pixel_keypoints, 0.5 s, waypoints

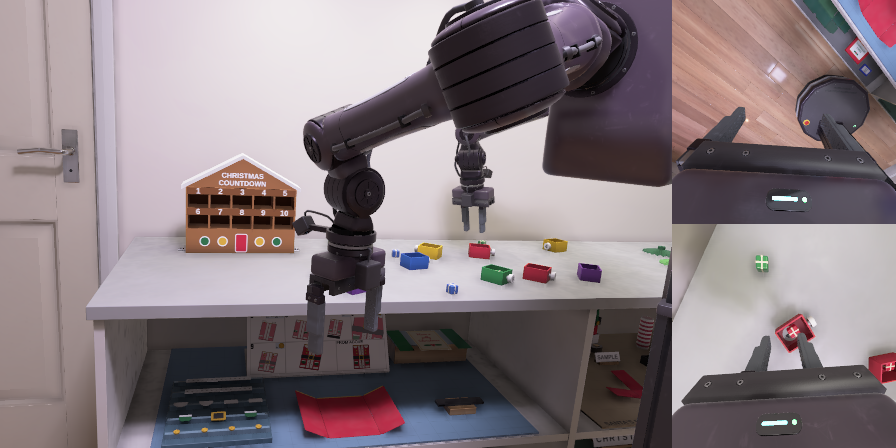R 410 10 1538, 12 95 30, 77 10 -63, 38. L 13 157 750, -6 98 20, 67 -11 73, 110. Base. Camera 372, 6 -98 -20

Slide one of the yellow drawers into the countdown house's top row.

R681457537680504549697509543 L513540500535644500476679500
